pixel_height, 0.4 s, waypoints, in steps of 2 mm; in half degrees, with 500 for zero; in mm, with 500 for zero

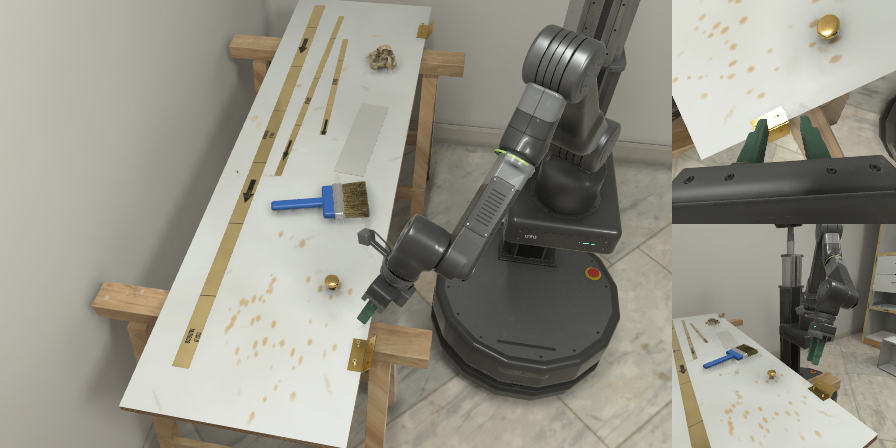R 22 1046 660, -39 92 -2, 53 24 82, 37. Camera 1876, -3 76 64, 100 4 0

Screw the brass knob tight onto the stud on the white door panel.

R355291415486523478511
